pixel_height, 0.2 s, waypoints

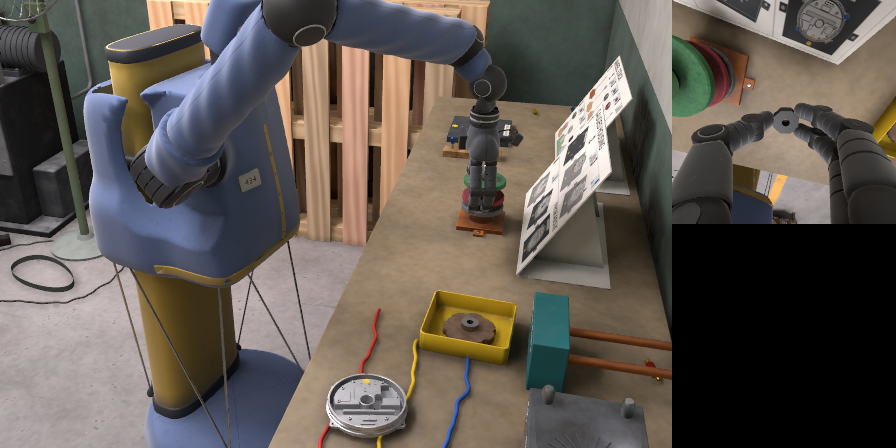R 306 688 1405, 0 100 0, -2 0 -100, 24, tips 0 -24 175, 15 22 177, -15 24 178. Base. Camera 820, 0 47 88, 100 1 0

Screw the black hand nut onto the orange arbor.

R479173185500495501485t500516495i500488496m500486496 B500500500
